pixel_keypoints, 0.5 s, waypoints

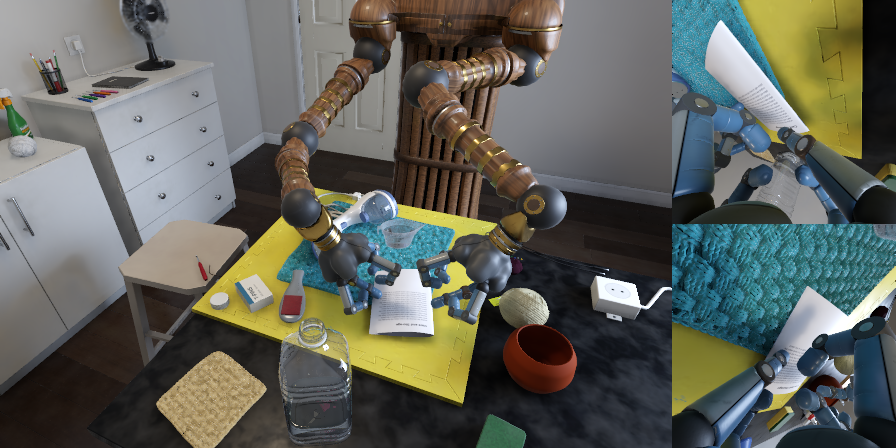R 96 160 949, 59 68 43, 73 -24 -64, 17, tips 0 -2 180, 34 0 132, 0 34 132, -34 0 132. L 217 165 865, -55 69 46, 83 45 33, 15, tips 0 0 179, 34 0 132, 0 -34 132, -34 0 132. Camera 1468, -3 -82 -57

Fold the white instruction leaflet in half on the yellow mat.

R487521478513573477523570482t500502499i500500500m500500500r500500500 L655506515623569515608558513t500501500i500500501m500500501r500500500
